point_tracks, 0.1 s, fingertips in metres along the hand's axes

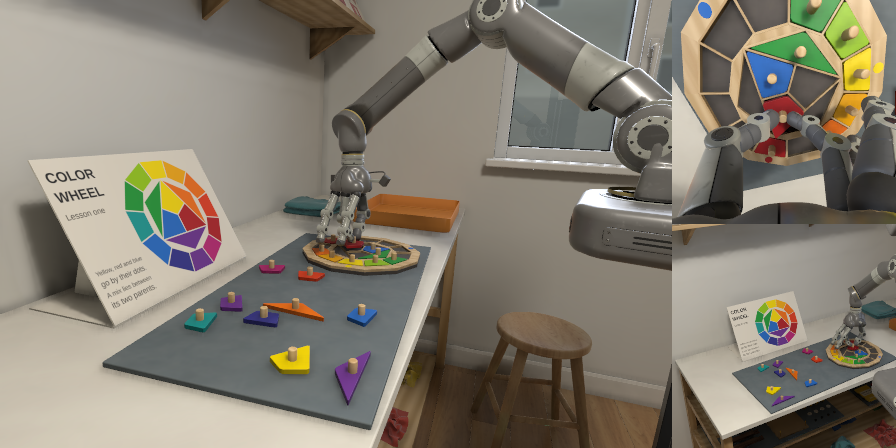R 44 25 1131, 1 99 14, -55 12 -83, 8, tips 0 -18 176, 30 106 171, 0 13 178, -30 105 171. Camera 341, 4 -97 -23
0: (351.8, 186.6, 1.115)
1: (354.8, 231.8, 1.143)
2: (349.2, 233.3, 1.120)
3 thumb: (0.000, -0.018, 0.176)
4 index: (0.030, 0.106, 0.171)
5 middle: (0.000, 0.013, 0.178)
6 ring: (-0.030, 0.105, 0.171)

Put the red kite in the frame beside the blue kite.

0: (351.9, 186.5, 1.114)
1: (354.0, 232.0, 1.139)
2: (350.0, 233.0, 1.123)
3 thumb: (0.000, -0.015, 0.174)
5 middle: (0.000, 0.006, 0.176)
6 ring: (-0.030, 0.106, 0.171)
